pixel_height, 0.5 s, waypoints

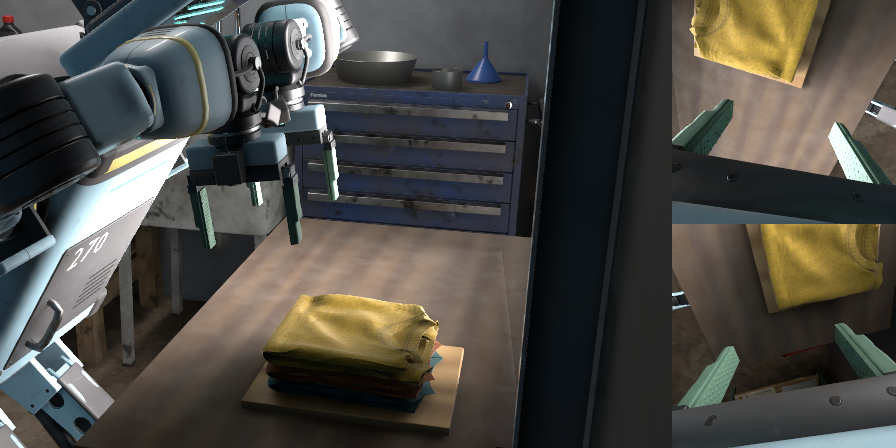R -101 343 954, 14 99 -2, 97 -14 -20, 102. L -56 342 1129, 14 99 -4, -97 14 19, 102. Base. Camera 575, 0 32 95, 100 -1 0

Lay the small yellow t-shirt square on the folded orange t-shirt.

R241218257500500508507 L293173258503500508507 B500500500
